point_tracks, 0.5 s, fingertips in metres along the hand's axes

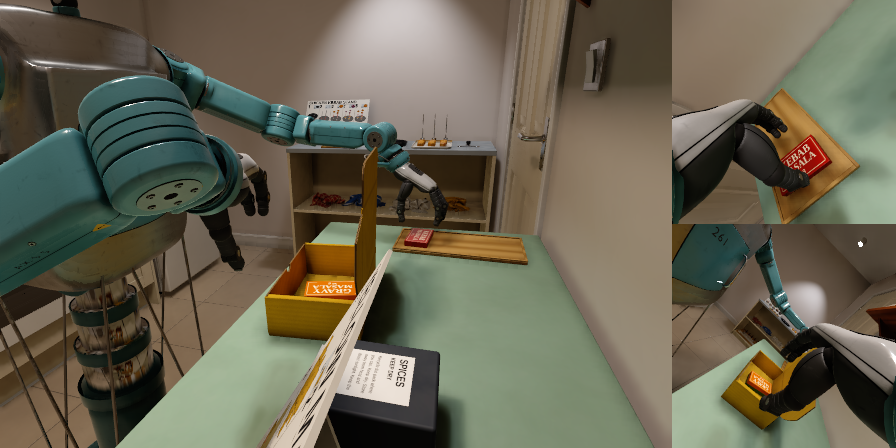R -108 9 463, 8 69 72, 9 -73 68, 69, tips 15 5 124, 21 89 125, 4 89 125. L 206 -13 958, 4 95 32, -92 -9 38, 70, tips 15 -4 124, 21 -89 126, 4 -90 126. Base. Camera 1162, -3 -95 -32
0: (213.4, 147.8, 0.376)
1: (234.6, 260.5, 0.433)
2: (253.3, 204.8, 0.494)
3 thumb: (0.015, 0.005, 0.124)
4 index: (0.021, 0.089, 0.125)
5 middle: (0.004, 0.089, 0.125)
10: (419.9, 169.5, 0.920)
11: (400.3, 216.1, 0.975)
12: (437.0, 219.3, 0.941)
13 thumb: (0.015, -0.004, 0.124)
14 index: (0.021, -0.089, 0.126)
15 middle: (0.004, -0.090, 0.126)
base: (0.000, 0.000, 0.000)

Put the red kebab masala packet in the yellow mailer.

0: (213.5, 147.9, 0.376)
1: (234.6, 260.7, 0.433)
2: (253.4, 204.8, 0.493)
4 index: (0.021, 0.088, 0.125)
10: (420.1, 168.4, 0.932)
11: (399.8, 214.5, 0.987)
12: (437.7, 217.6, 0.953)
13 thumb: (0.015, -0.002, 0.124)
14 index: (0.021, -0.091, 0.126)
15 middle: (0.004, -0.092, 0.126)
